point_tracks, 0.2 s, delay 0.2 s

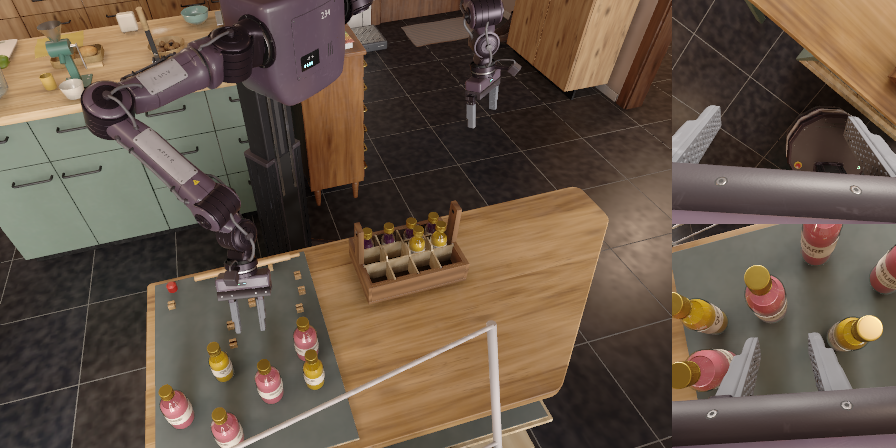R -186 221 1050, 9 96 26, -99 10 -3, 42. L 423 -318 1391, 17 77 62, -67 55 -50, 110. Base. Camera 1070, -5 -70 -71
0: (241.7, 272.8, 1.019)
1: (263.8, 322.7, 1.051)
2: (235.3, 325.8, 1.049)
10: (482.1, 73.2, 1.317)
11: (469.6, 123.2, 1.358)
12: (492.7, 103.4, 1.423)
base: (0.000, 0.000, 0.000)

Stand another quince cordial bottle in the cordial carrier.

0: (207.1, 283.5, 1.003)
1: (224.9, 336.2, 1.032)
2: (196.9, 334.6, 1.038)
10: (482.0, 73.2, 1.316)
11: (469.6, 123.2, 1.358)
12: (492.7, 103.3, 1.423)
